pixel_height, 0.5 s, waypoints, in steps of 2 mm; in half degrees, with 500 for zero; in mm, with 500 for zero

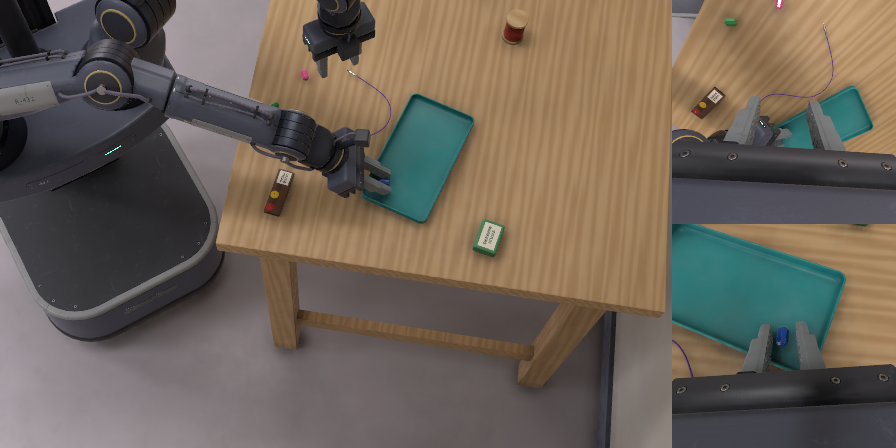R 104 1614 775, 71 70 -4, 0 -5 -100, 24. L 21 1452 920, 0 100 0, 90 0 44, 49. Camera 2438, 1 92 39, 100 -1 0

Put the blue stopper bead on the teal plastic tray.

R364162446500500500515 L337062493500500500500
